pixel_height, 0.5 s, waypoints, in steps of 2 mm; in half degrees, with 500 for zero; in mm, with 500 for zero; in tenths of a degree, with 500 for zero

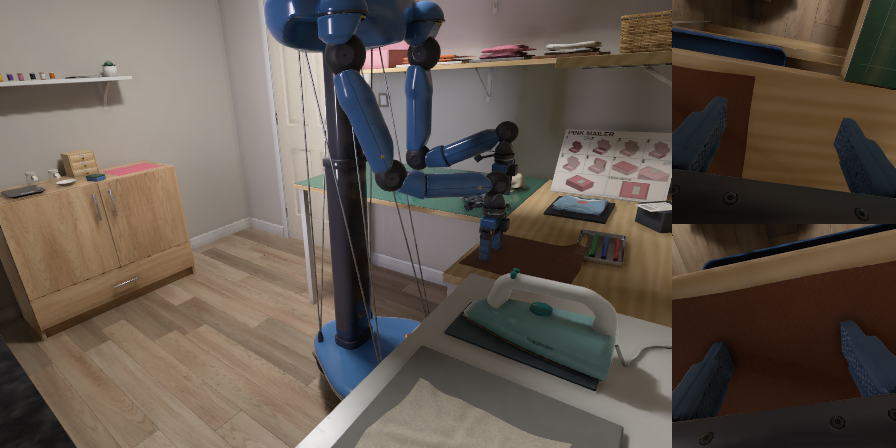R 466 566 1163, 0 100 0, 65 0 76, 94. L 568 450 1373, 0 100 0, 65 0 76, 94. Base. Camera 1380, -2 36 93, 100 6 0

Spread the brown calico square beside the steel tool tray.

R479250406500500501500 L500194465 B500500500
